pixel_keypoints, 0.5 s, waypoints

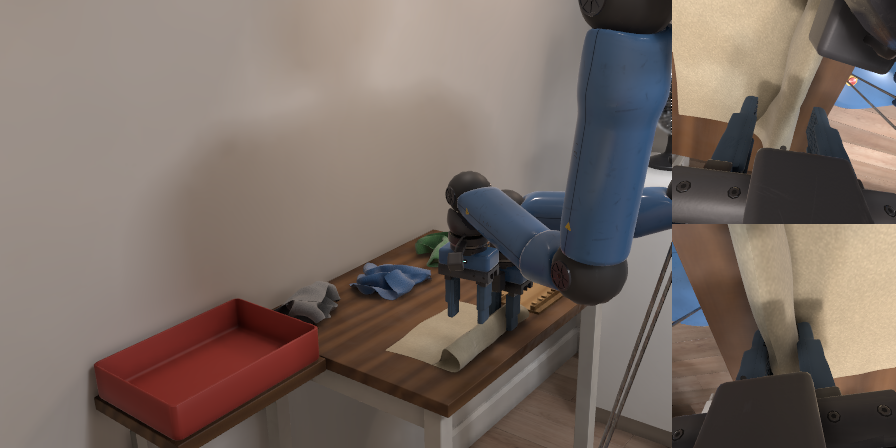R 321 185 1503, 5 94 33, -77 -17 61, 26. L 237 157 1406, 5 94 33, 83 14 -54, 47. Base. Camera 702, -5 -94 -33

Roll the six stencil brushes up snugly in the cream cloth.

R666557500675646501655639499 L615530510635625516595621503 B500500500
